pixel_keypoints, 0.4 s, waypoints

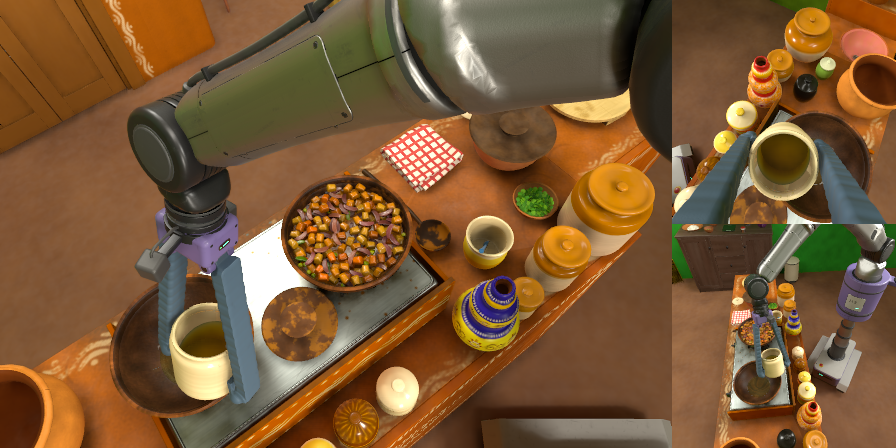R -195 210 753, -14 72 69, -85 -44 29, 110. Camera 1044, -7 -49 -87

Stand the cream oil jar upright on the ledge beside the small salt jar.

R467621500503705517435657508
